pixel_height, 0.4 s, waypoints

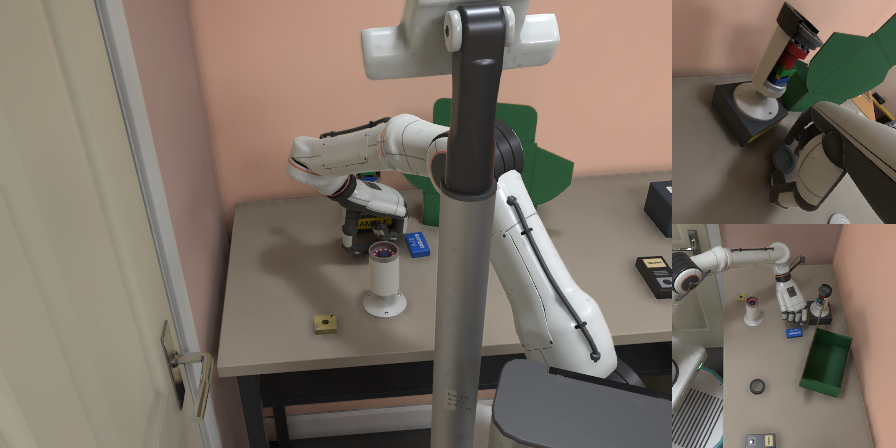R 41 847 1169, 2 100 0, 89 -2 46, 34, tips 21 28 162, 22 105 164, 9 62 106, -14 57 94, -31 55 85. Base. Camera 854, -3 56 83, 100 5 0

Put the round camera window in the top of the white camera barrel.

R374246005500500500493t502505493i501495493m500500500r499500500l500500500
